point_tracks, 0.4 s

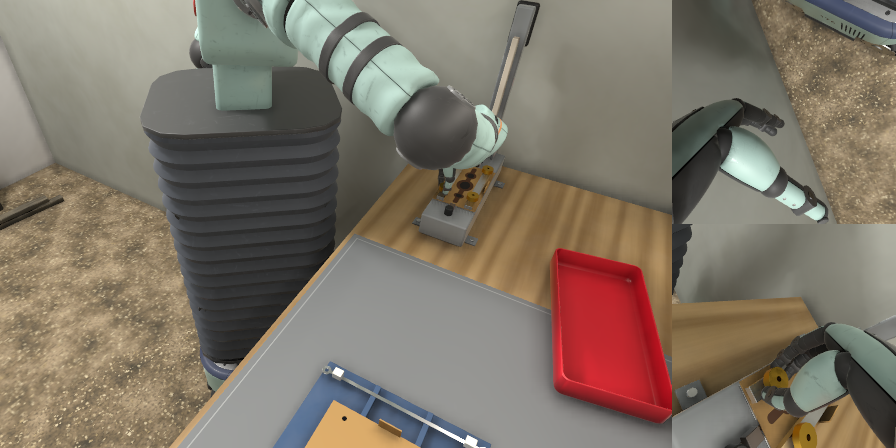R 231 -79 935, -4 78 63, 10 -62 78, 17, tips 14 25 104, 20 55 105, 4 54 105. L -349 -144 1510, -75 38 55, -66 -49 -57, 81, tips 13 10 103, 18 -89 104, 3 -89 105. Base. Camera 1366, 3 -77 -64
0: (456.5, 134.1, 0.859)
1: (445.3, 190.5, 0.920)
2: (443.8, 180.7, 0.949)
3: (0.014, 0.025, 0.104)
4: (0.020, 0.055, 0.105)
5: (0.004, 0.054, 0.105)
10: (255.1, 164.8, 1.444)
11: (220.3, 172.6, 1.481)
12: (243.9, 188.6, 1.538)
13: (0.013, 0.010, 0.103)
14: (0.018, -0.089, 0.104)
15: (0.003, -0.089, 0.105)
base: (0.000, 0.000, 0.000)

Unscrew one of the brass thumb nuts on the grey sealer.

0: (457.1, 133.9, 0.858)
1: (449.4, 187.2, 0.929)
2: (441.1, 182.7, 0.941)
3: (0.014, 0.048, 0.095)
4: (0.018, 0.040, 0.100)
5: (0.004, 0.041, 0.100)
10: (255.1, 164.8, 1.444)
11: (220.3, 172.6, 1.481)
12: (243.8, 188.5, 1.538)
